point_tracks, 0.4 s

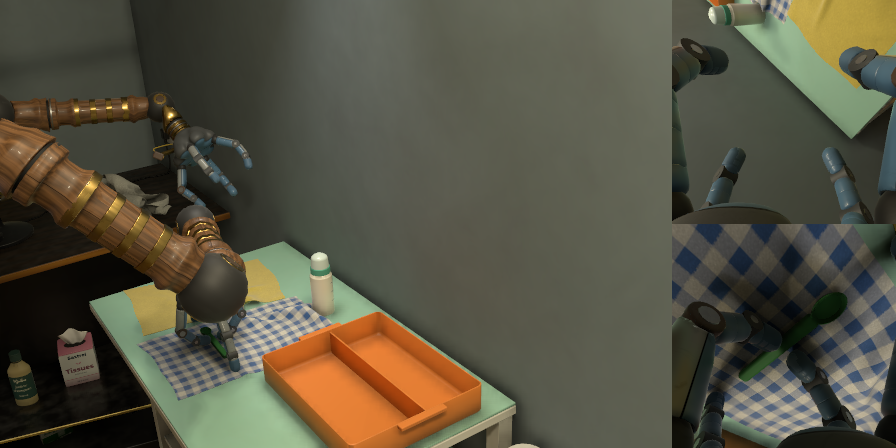R -271 259 1692, 7 91 40, 87 -25 43, 15, tips 0 -17 162, 122 0 174, 0 18 163, -122 0 173. L -293 -104 1984, 64 74 -21, -76 65 0, 139, tips 0 79 179, 79 0 179, 0 -79 179, -79 0 179. Base. Camera 900, -7 -91 -40
0: (205.5, 292.2, 1.644)
1: (205.6, 342.2, 1.685)
2: (220.4, 337.2, 1.700)
3: (0.000, -0.017, 0.162)
4: (0.122, 0.000, 0.174)
5: (0.000, 0.018, 0.163)
6: (-0.122, 0.000, 0.173)
10: (194.9, 149.7, 2.010)
11: (199.1, 202.9, 1.984)
12: (245.6, 163.1, 1.985)
13: (0.000, 0.079, 0.179)
14: (0.079, 0.000, 0.179)
15: (0.000, -0.079, 0.179)
16: (-0.079, 0.000, 0.179)
base: (0.000, 0.000, 0.000)

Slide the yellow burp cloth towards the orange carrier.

0: (205.9, 295.4, 1.647)
1: (202.8, 346.5, 1.684)
2: (223.9, 339.4, 1.705)
3: (0.000, -0.025, 0.162)
4: (0.149, 0.000, 0.155)
5: (0.000, 0.025, 0.163)
6: (-0.142, 0.000, 0.160)
10: (195.0, 149.6, 2.011)
11: (199.1, 202.9, 1.985)
12: (245.8, 162.9, 1.985)
13: (0.000, 0.080, 0.179)
14: (0.080, 0.000, 0.179)
15: (0.000, -0.080, 0.179)
16: (-0.080, 0.000, 0.179)
